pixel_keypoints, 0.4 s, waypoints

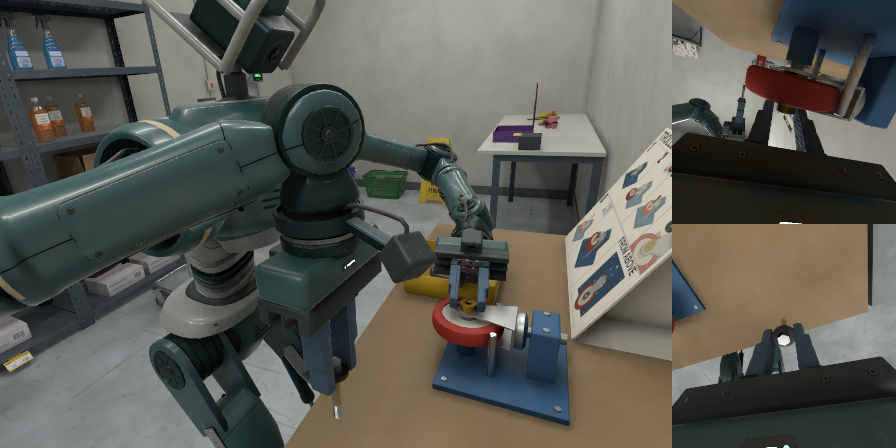R -2 127 360, 8 93 35, -54 34 -77, 25. L 190 109 583, -30 56 -77, 95 8 -31, 26. Base. Camera 419, -7 -93 -35

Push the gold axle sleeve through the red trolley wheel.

R541485646548641604543658658 L635506513651580513614574516 B500500500
